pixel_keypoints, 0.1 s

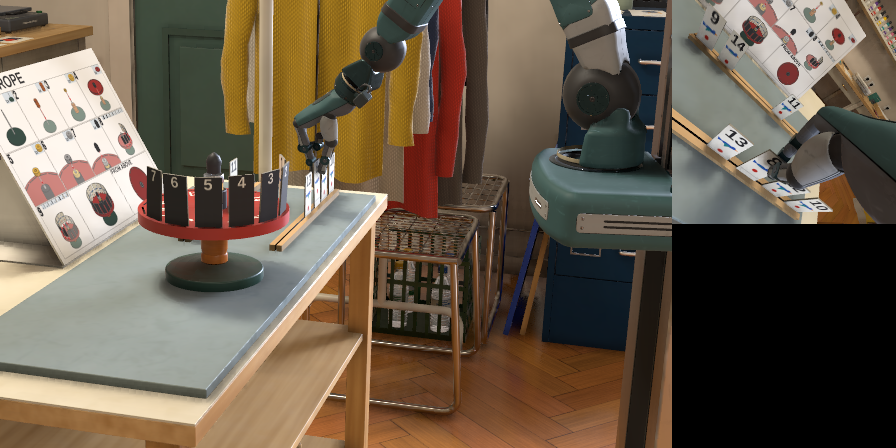R -33 -100 1921, 1 93 37, -95 -11 31, 0, tips 15 39 125, 17 52 126, 7 44 68. Camera 541, 2 -96 -28

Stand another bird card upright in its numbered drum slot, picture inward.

R479271493485375493474373493t500504498i500496498m500500501
